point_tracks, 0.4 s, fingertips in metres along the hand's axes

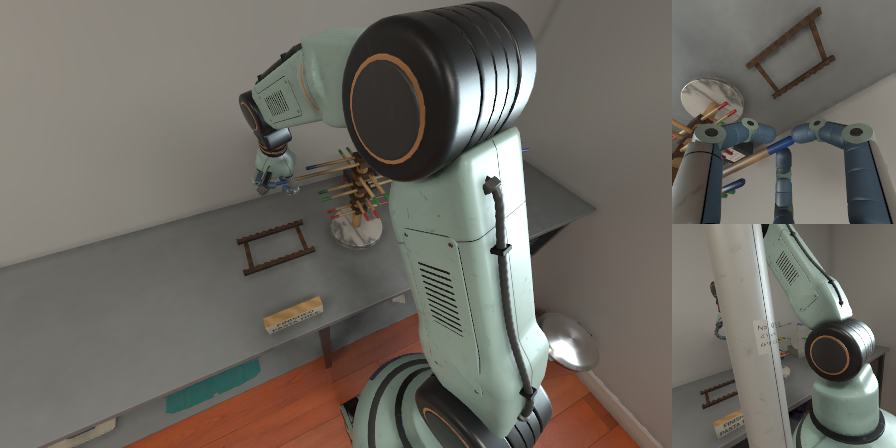R -151 -106 676, -11 41 91, -75 -63 20, 21, tips 0 -18 132, 16 9 132, -16 9 133. Base. Head -22 50. Camera 766, 0 -64 -77
0: (274.5, 155.2, 0.568)
1: (284.8, 188.7, 0.672)
2: (274.3, 179.8, 0.681)
3 thumb: (0.000, -0.018, 0.132)
4 index: (0.016, 0.009, 0.132)
5 middle: (-0.016, 0.009, 0.133)
base: (0.000, 0.000, 0.000)
head: (-0.386, 0.878)

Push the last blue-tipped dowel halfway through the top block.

0: (297.8, 149.7, 0.578)
1: (304.4, 183.5, 0.683)
2: (293.9, 174.7, 0.691)
5 middle: (-0.015, 0.009, 0.132)
